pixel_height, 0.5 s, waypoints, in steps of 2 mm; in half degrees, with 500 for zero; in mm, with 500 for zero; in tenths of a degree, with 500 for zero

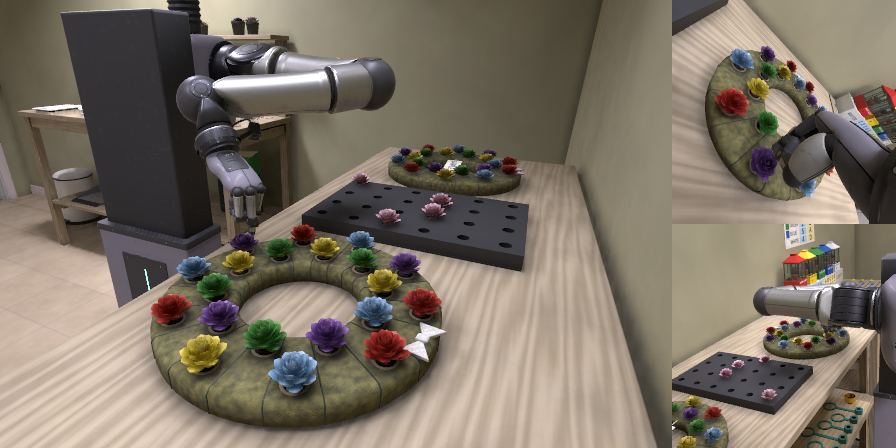R -128 241 557, 0 100 0, 64 0 -77, 0, tips 18 37 68, 14 42 105, 5 36 63, -8 33 55. Base. Camera 1177, 0 39 92, 100 -1 0

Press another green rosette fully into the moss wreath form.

R277237463500482500500t501500500i500499500m500500500r500500500 B500500500
